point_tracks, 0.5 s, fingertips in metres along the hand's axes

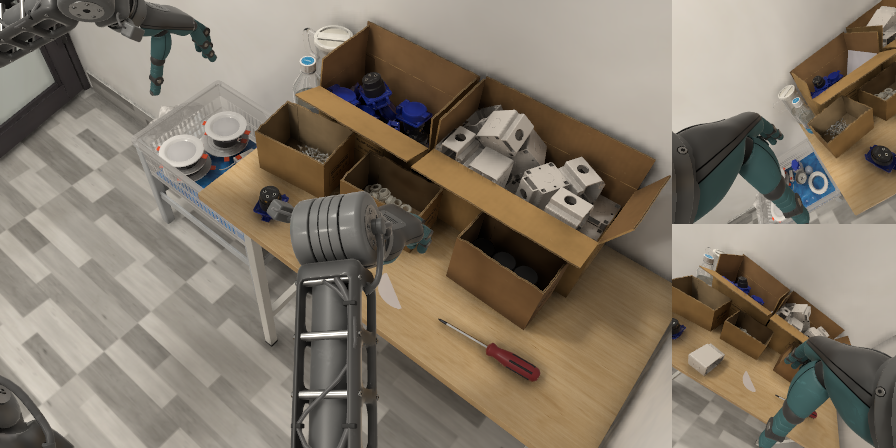R 57 54 783, -1 60 80, 65 -61 46, 96, tips 15 -12 123, 21 106 124, 4 106 125, -13 107 122. L -253 -254 984, 0 60 80, -65 61 -46, 96, tips 15 12 123, 21 -106 124, 4 -106 125, -13 -107 122. Base. Camera 1579, 0 -60 -80
0: (384.4, 206.9, 0.687)
1: (350.0, 292.8, 0.756)
2: (404.0, 236.5, 0.810)
3 thumb: (0.015, -0.012, 0.123)
4 index: (0.021, 0.106, 0.124)
5 middle: (0.004, 0.106, 0.125)
6 ring: (-0.013, 0.107, 0.122)
10: (166.0, 4.8, 0.888)
11: (154.5, 87.3, 0.957)
12: (208.2, 53.0, 1.010)
13 thumb: (0.015, 0.012, 0.123)
14 index: (0.021, -0.106, 0.124)
15 middle: (0.004, -0.106, 0.125)
16 ring: (-0.013, -0.107, 0.122)
base: (0.000, 0.000, 0.000)

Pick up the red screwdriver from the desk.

0: (387.2, 203.3, 0.688)
1: (352.7, 289.3, 0.757)
2: (406.5, 233.2, 0.810)
10: (168.1, 1.9, 0.888)
11: (156.7, 84.5, 0.958)
12: (210.1, 50.3, 1.011)
base: (0.037, 0.000, 0.000)
